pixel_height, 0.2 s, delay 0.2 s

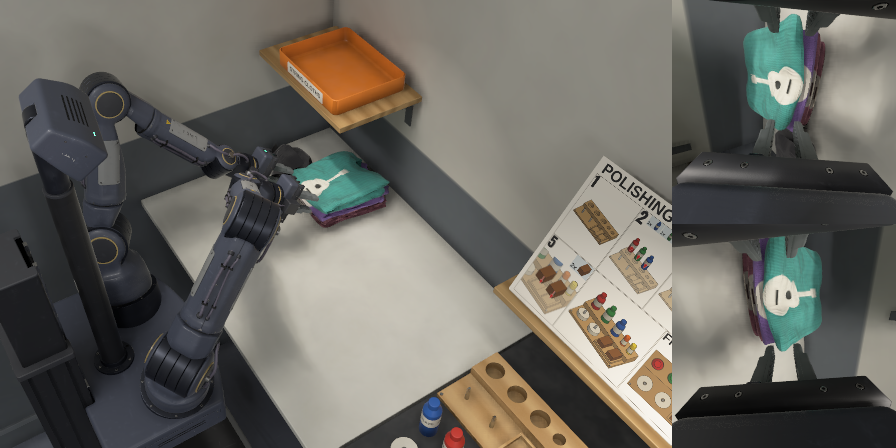R -30 1286 1325, 67 59 45, 49 -81 33, 26. L -98 1287 1427, 67 59 45, -49 81 -32, 26. Base. Camera 1404, 2 72 70, 100 -3 0

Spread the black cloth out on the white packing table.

R301200139499500503503 L276172136498500502503 B500500500
